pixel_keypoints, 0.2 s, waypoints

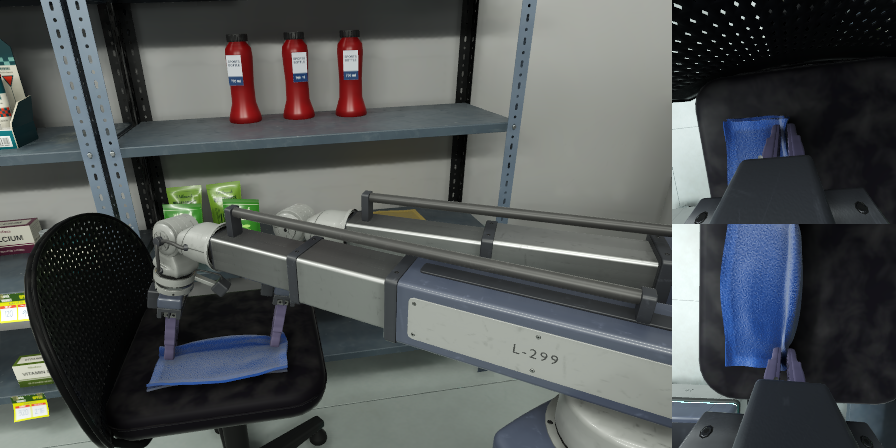R -116 216 850, -20 91 37, -12 -40 91, 8. L -308 233 828, -19 90 38, -12 -41 90, 9. Camera 1028, -3 -92 -40

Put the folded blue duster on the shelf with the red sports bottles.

R447575492438662496438652488 L337592492335667490332680496
